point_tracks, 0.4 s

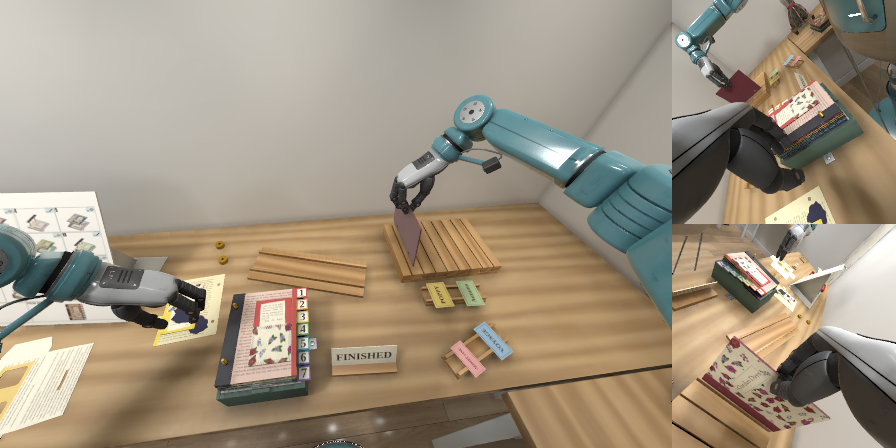R 172 -38 572, 3 72 69, -99 10 -6, 0, tips 15 40 123, 19 52 125, 4 53 124. L -269 160 402, 3 71 70, -96 22 -19, 33, tips 15 -23 124, 21 -71 125, 4 -71 125. Base. Head -7 44. Camera 550, 0 -72 -69
0: (417.4, 162.1, 0.489)
1: (411.0, 206.7, 0.572)
2: (402.9, 207.5, 0.571)
3: (0.015, 0.040, 0.123)
4: (0.019, 0.052, 0.125)
5: (0.004, 0.053, 0.124)
10: (130.9, 279.1, 0.318)
11: (158.4, 322.6, 0.397)
12: (192.6, 313.2, 0.407)
13: (0.015, -0.023, 0.124)
14: (0.021, -0.071, 0.125)
15: (0.004, -0.071, 0.125)
base: (0.000, 0.000, 0.000)
head: (-0.126, 0.763)

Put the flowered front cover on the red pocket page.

0: (425.9, 142.4, 0.429)
1: (421.0, 203.0, 0.488)
2: (410.8, 202.4, 0.492)
3: (0.017, 0.056, 0.117)
4: (0.019, 0.038, 0.119)
5: (0.005, 0.047, 0.121)
10: (47.3, 279.2, 0.328)
11: (88.6, 326.5, 0.402)
12: (125.5, 307.5, 0.424)
14: (0.021, -0.070, 0.125)
